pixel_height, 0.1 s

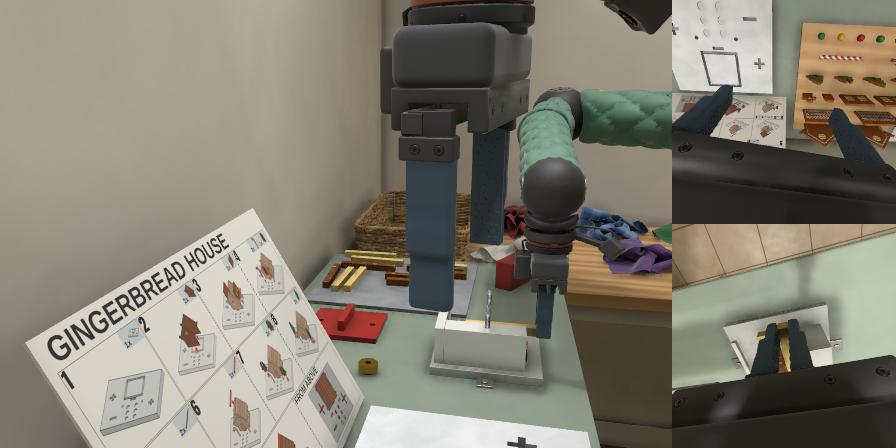R 299 386 855, 0 100 0, -26 0 -97, 12. L 71 106 341, 0 100 0, -43 0 -90, 110. Base. Camera 453, 0 25 97, 100 2 0

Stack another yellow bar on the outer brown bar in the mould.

R542335053500500500498 L463249347500500500500 B500500500
